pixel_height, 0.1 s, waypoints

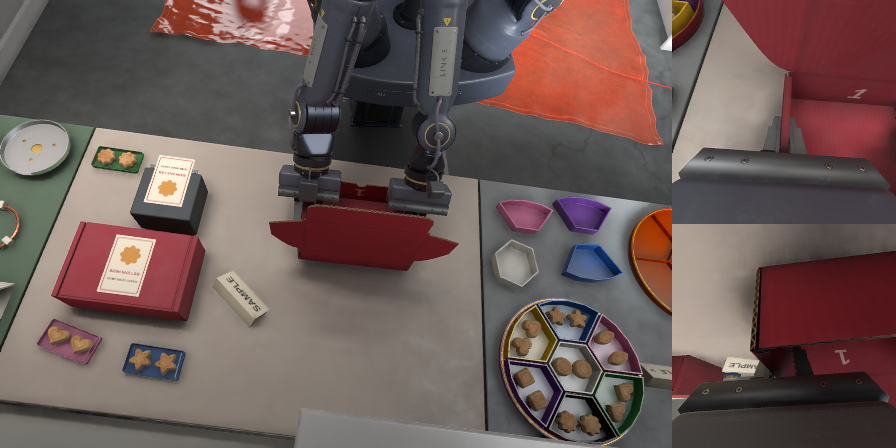R -1 780 350, -5 77 -63, 100 -2 -9, 22. L 200 788 335, -6 78 -63, -100 0 10, 8. Base. Camera 811, 7 90 42, 100 -7 0

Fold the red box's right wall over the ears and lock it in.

R297228033502501501498 L408242017500501500492 B500500500
